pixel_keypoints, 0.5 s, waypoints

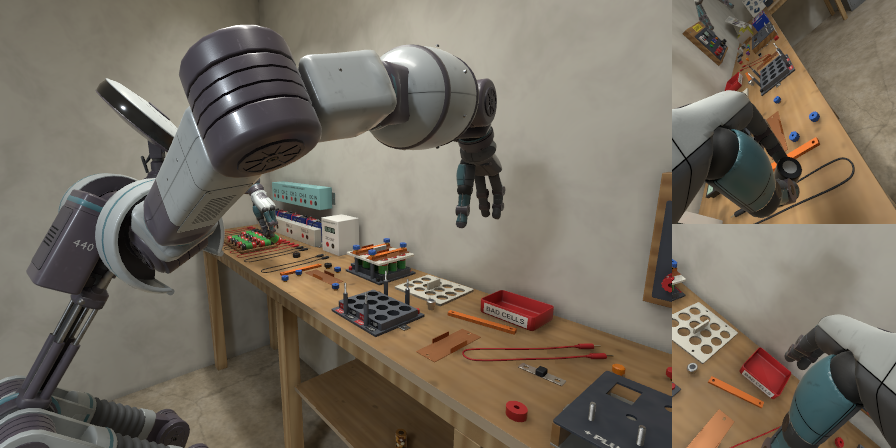R 308 -20 800, 3 98 20, 70 -16 70, 119, tips 21 -14 152, 30 130 154, 6 130 155. L -267 32 1454, 17 96 20, -63 -4 77, 10, tips 22 -40 153, 23 -84 154, 8 -56 79. Base. Camera 464, -3 -98 -20

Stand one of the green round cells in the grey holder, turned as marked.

R641401499624492499651479499 L460471397457520379459521384t504463484i506535487m500500500 B500500500
